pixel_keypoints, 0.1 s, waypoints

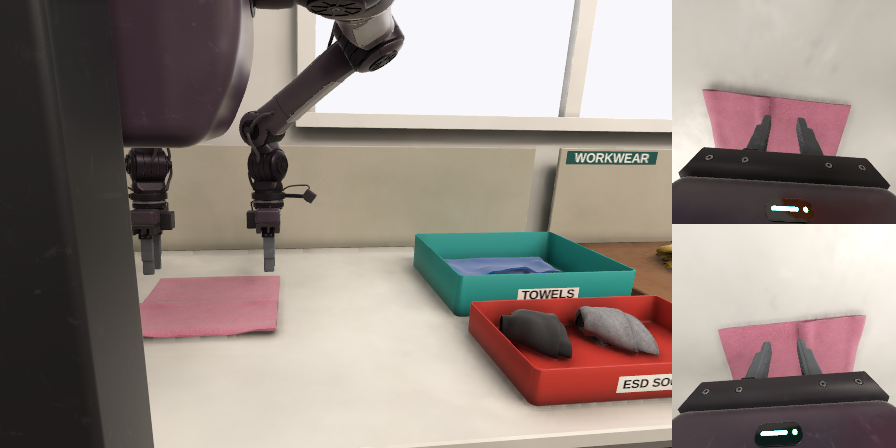R -141 84 916, 0 99 14, 11 14 -98, 36. L -379 87 888, -1 99 14, -11 -14 98, 36. Base. Camera 1210, 2 -97 -25

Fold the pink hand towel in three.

R434468523436547519435554520 L314469524321549520313558521
